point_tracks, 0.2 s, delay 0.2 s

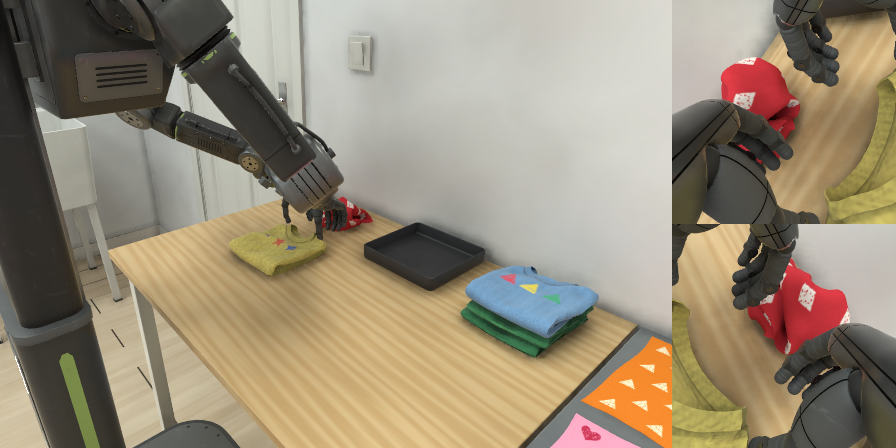R -26 18 1176, 1 90 43, 39 -40 83, 44, tips 12 11 104, 18 67 106, 3 68 105, -11 68 102, -23 70 91. L -96 -16 1250, 2 91 42, -96 13 -24, 44, tips 12 -11 105, 18 -68 105, 3 -68 105, -11 -68 102, -23 -69 92. Base. Camera 1311, -1 -91 -42
0: (323.3, 184.4, 1.125)
1: (319.0, 235.6, 1.149)
2: (329.5, 225.0, 1.202)
3: (0.012, 0.011, 0.104)
4: (0.018, 0.067, 0.106)
5: (0.003, 0.068, 0.105)
6: (-0.011, 0.068, 0.102)
7: (-0.023, 0.070, 0.091)
10: (295.9, 173.2, 1.200)
11: (286.1, 218.4, 1.242)
12: (310.1, 215.3, 1.258)
13: (0.012, -0.011, 0.105)
14: (0.018, -0.068, 0.105)
15: (0.003, -0.068, 0.105)
16: (-0.011, -0.068, 0.102)
17: (-0.023, -0.069, 0.092)
base: (0.000, 0.000, 0.000)

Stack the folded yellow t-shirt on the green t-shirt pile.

0: (324.0, 185.1, 1.123)
1: (320.5, 235.9, 1.154)
2: (331.2, 223.6, 1.207)
3: (0.012, 0.009, 0.104)
4: (0.018, 0.068, 0.106)
10: (295.1, 173.3, 1.200)
11: (287.9, 218.8, 1.245)
12: (312.1, 214.3, 1.260)
17: (-0.023, -0.070, 0.092)
